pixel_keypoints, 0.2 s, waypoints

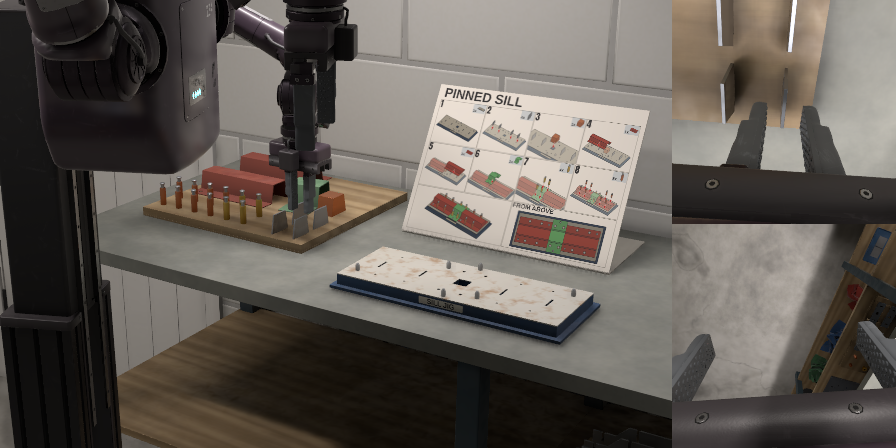R -22 -111 1262, 0 94 33, 18 -33 93, 110. L -66 -36 2097, 0 94 33, 82 18 -53, 25. Base. Camera 746, -1 -94 -33

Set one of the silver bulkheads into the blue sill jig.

R477193500468374500490331500 L463388502474483502454477502 B500500500
